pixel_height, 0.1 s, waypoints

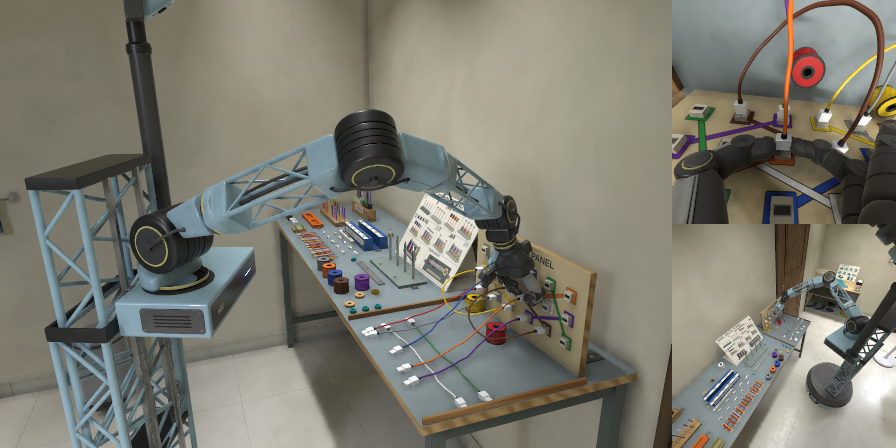R 480 588 1202, 38 91 17, -37 -2 93, 16, tips 0 -22 156, 30 122 160, 0 18 160, -30 127 154. Base. Camera 719, -1 29 96, 100 4 0

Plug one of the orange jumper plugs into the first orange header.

R523297131500500500505t500496500i500501500m500501499r500502499 B500500500
